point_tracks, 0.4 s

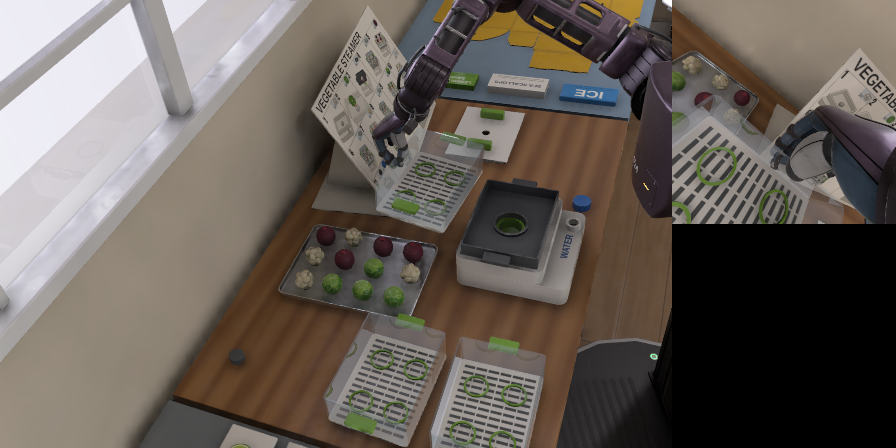R 116 -119 1411, 27 75 60, -84 -12 53, 0, tips 13 34 104, 20 44 105, 5 44 105, -8 36 47, -18 35 43. Base. Camera 1057, -13 -73 -67
0: (380.8, 107.7, 1.339)
1: (400.3, 161.1, 1.406)
2: (391.1, 160.3, 1.417)
3: (0.013, 0.034, 0.104)
4: (0.020, 0.044, 0.105)
5: (0.005, 0.044, 0.105)
6: (-0.008, 0.036, 0.047)
7: (-0.018, 0.035, 0.043)
base: (0.000, 0.000, 0.000)

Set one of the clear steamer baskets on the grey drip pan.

0: (411.5, 107.8, 1.299)
1: (430.7, 161.5, 1.368)
2: (420.8, 161.0, 1.378)
3: (0.017, 0.066, 0.084)
4: (0.016, 0.029, 0.097)
5: (0.004, 0.029, 0.096)
